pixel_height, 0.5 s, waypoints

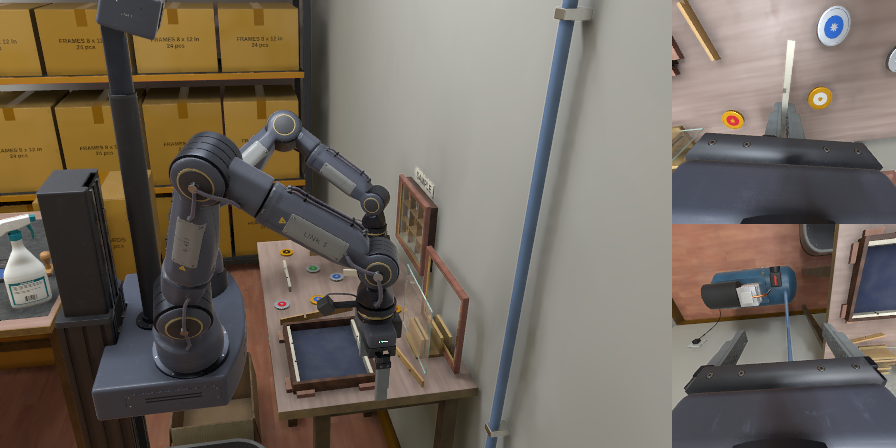R 74 674 801, 0 100 0, -18 0 98, 110. L 115 813 1394, 0 100 0, 7 0 100, 6. Base. Camera 876, 1 43 90, 100 -1 0

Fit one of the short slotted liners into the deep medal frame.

R371370202500500500500 L336298072500479497494
